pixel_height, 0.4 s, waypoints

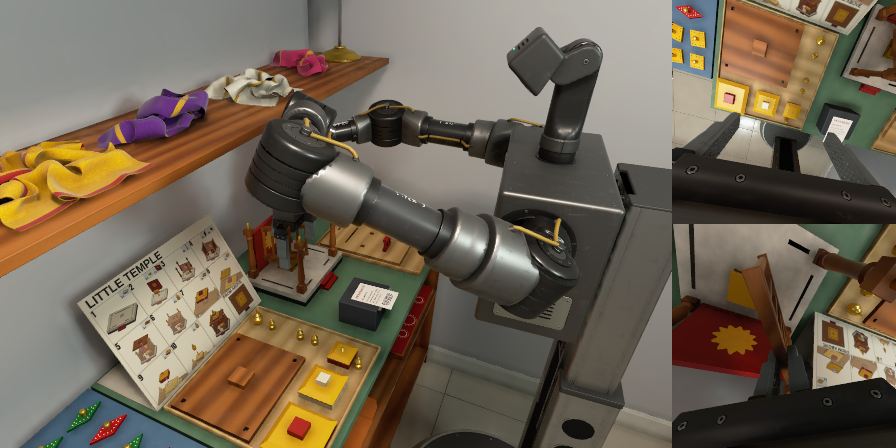R -181 691 1133, -30 95 -5, 17 0 -99, 11. L -81 530 798, 0 100 0, 37 0 93, 110. Base. Camera 884, 0 51 86, 100 0 0

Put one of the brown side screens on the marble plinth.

R260243177500543501489 L297246354
